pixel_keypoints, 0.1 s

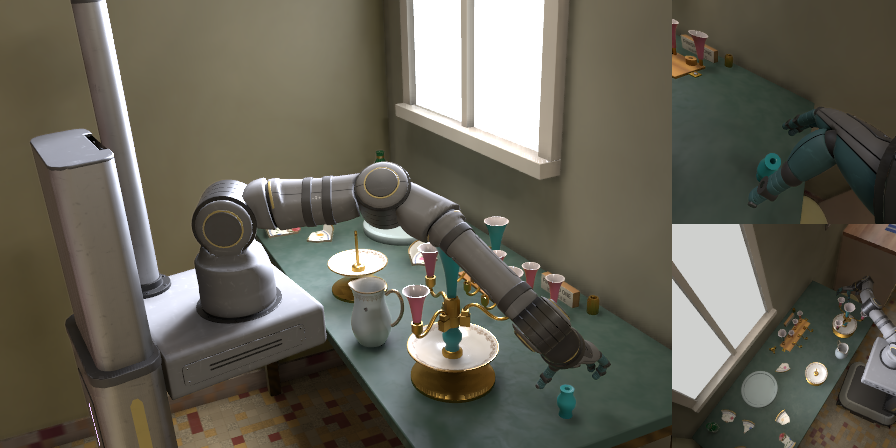R 381 251 1116, -3 72 69, 96 -17 22, 81, tips 13 -10 103, 20 88 105, 5 89 106. Base. Camera 761, -7 -92 -38

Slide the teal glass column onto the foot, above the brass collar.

R750674505706748506752730503t500511501i500488501m500489500 B500500500
